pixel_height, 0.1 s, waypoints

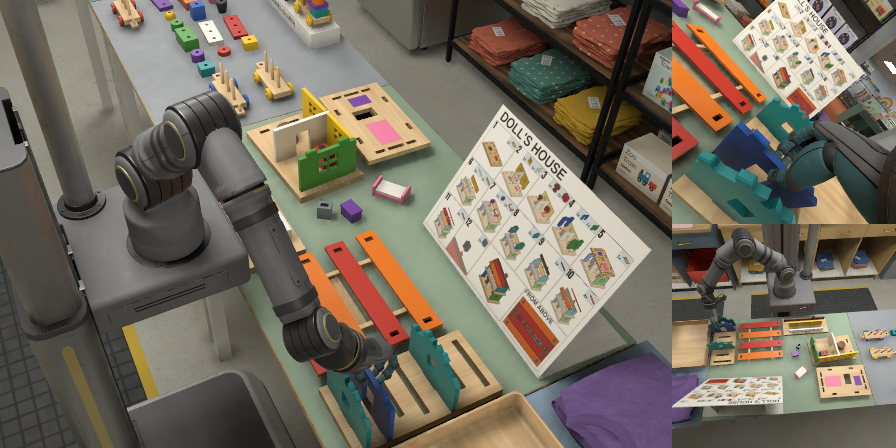R 57 998 673, 0 100 0, 90 0 44, 10, tips 12 28 105, 20 51 105, 5 51 106. Base. Camera 1103, 0 70 71, 100 0 0

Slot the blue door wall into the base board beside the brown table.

R371377105500500500490t500506500i500495500m500494500 B500500500
